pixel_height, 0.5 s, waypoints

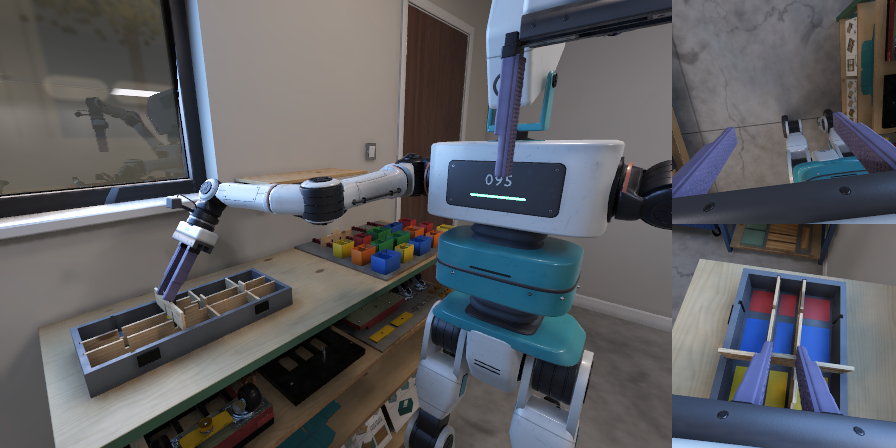R -398 334 653, -38 82 -43, -71 3 70, 31. L 235 30 299, 0 100 0, -73 0 69, 128. Base. Camera 443, 0 26 97, 100 2 0

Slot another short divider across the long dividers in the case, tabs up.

R167296099502500502489 L582168412 B500500500
